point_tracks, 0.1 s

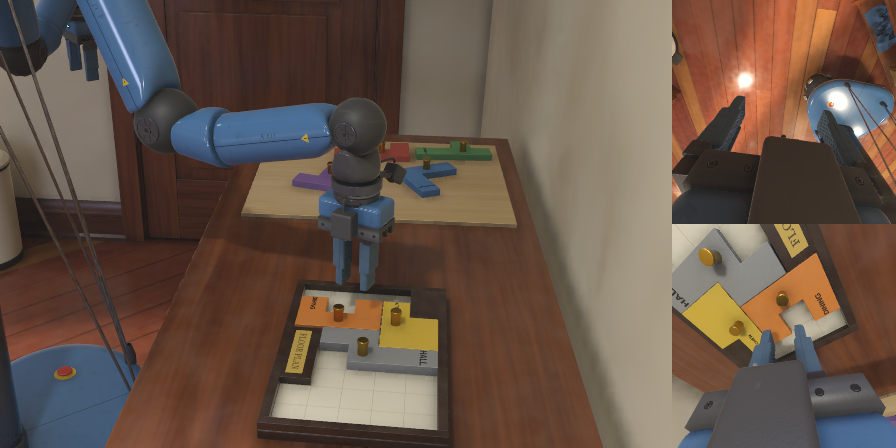R 27 74 1232, 0 90 43, -88 -21 43, 28. L -598 -365 2059, -2 90 44, 58 36 -73, 94. Base. Camera 1424, 2 -90 -44
0: (355.6, 197.7, 1.181)
1: (369.4, 279.3, 1.221)
2: (339.6, 271.4, 1.242)
10: (77.1, 18.5, 2.007)
11: (92.1, 74.9, 2.018)
12: (74.1, 63.7, 2.101)
base: (0.000, 0.000, 0.000)

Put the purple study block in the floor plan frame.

0: (352.7, 181.2, 1.234)
1: (366.5, 258.3, 1.280)
2: (335.6, 253.4, 1.292)
10: (77.1, 18.5, 2.007)
11: (92.1, 75.0, 2.018)
12: (74.1, 63.7, 2.101)
